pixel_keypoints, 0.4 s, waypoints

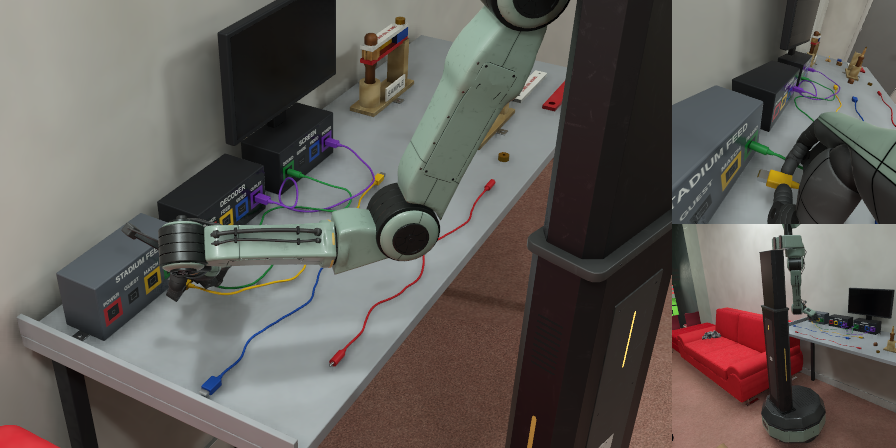R -265 112 1664, -34 65 68, 49 -50 72, 4, tips 22 39 128, 24 70 131, 8 54 76, -13 52 68. Base. Camera 1073, 0 -83 -56

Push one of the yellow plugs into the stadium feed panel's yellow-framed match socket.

R357539507338607508344599505t502514494i503485491m500500500r500499500 B500500500
